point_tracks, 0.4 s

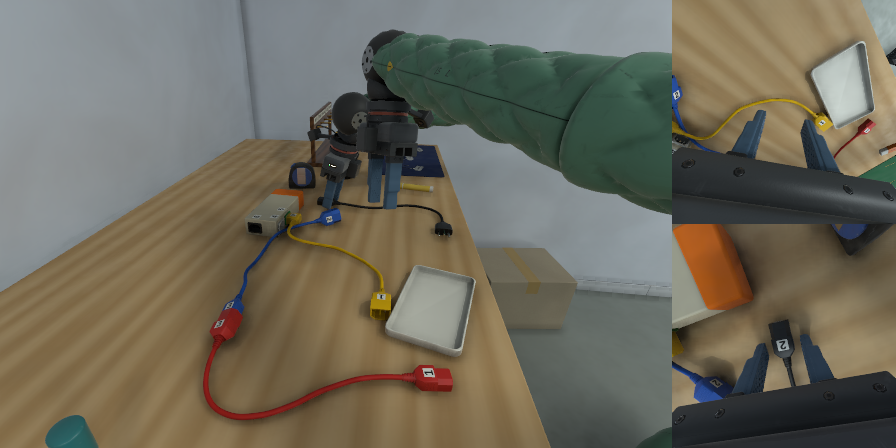R -11 -60 852, -22 83 52, 35 -43 83, 40. L 76 -43 586, -4 96 26, 37 26 -89, 44. Camera 351, -1 -89 -46
0: (341.8, 152.0, 0.789)
1: (325.6, 202.9, 0.827)
2: (334.6, 193.7, 0.876)
10: (386.2, 122.5, 0.554)
11: (390.7, 201.3, 0.557)
12: (372.0, 193.9, 0.615)

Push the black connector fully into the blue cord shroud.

0: (341.4, 151.9, 0.789)
1: (328.5, 199.6, 0.843)
2: (331.5, 196.6, 0.860)
10: (386.0, 122.6, 0.555)
11: (390.5, 201.4, 0.557)
12: (371.8, 194.0, 0.615)
